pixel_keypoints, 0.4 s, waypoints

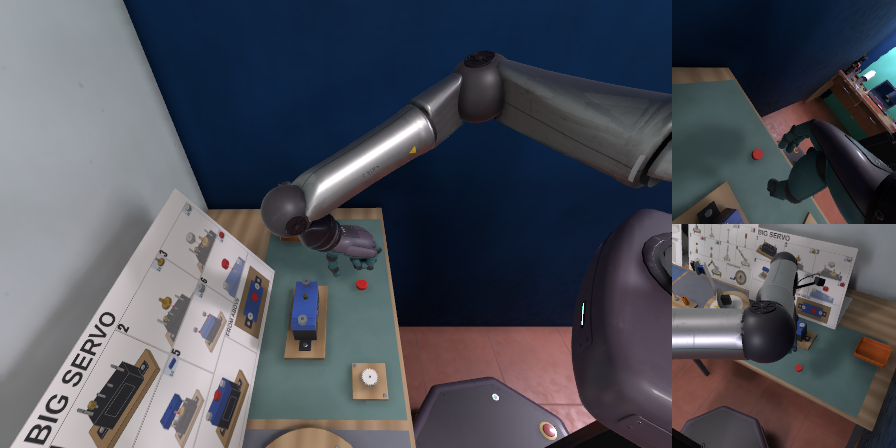R 31 86 636, 3 72 69, 90 -32 30, 48, tips 15 16 125, 23 78 126, 6 80 126, -10 40 66, -22 39 60. Base. Camera 616, -3 -73 -69

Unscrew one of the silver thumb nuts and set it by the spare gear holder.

R476539399471594445491611378t500508500i500488500m500488500r500500500l500500500 B500500500
